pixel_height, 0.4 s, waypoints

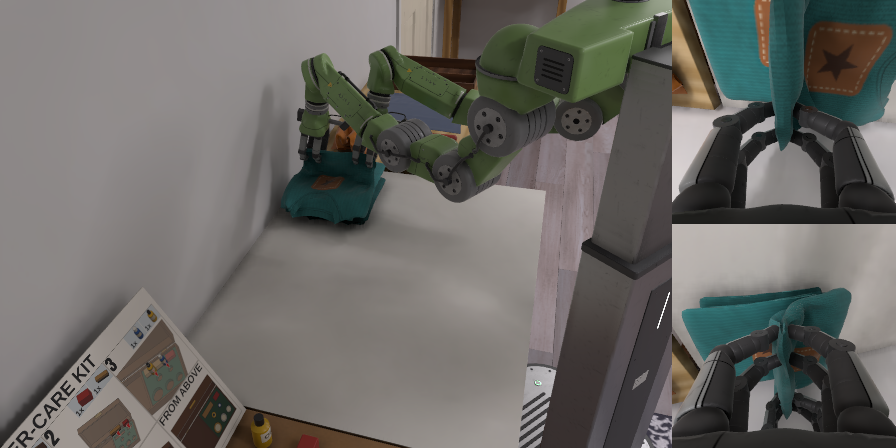R 33 791 1421, -25 95 -21, -27 -27 -92, 4, tips 18 -10 144, 18 10 144, -18 11 144, -18 -7 143. L -101 791 1463, -13 98 17, -31 12 -94, 3, tips 18 10 143, 18 -9 144, -18 -9 144, -18 10 144. Base. Camera 916, -3 57 82, 100 5 0

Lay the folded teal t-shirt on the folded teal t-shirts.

R363160125500500500496t500527483i500460470m500460471r500537473 L313155125500500500497t500473483i500539472m500539472r500461472 B500500500
